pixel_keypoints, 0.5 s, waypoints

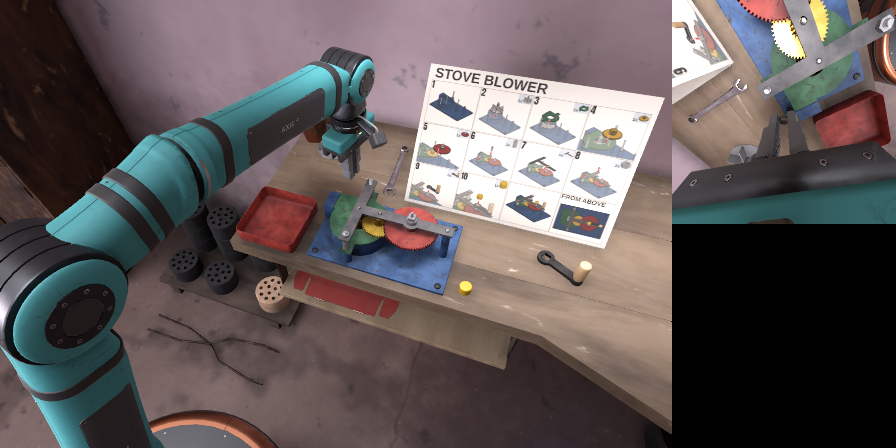R 33 -114 948, 8 63 77, -61 64 -46, 12. Camera 1583, -7 -63 -77

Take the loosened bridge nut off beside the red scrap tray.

R456369588469430571460430589
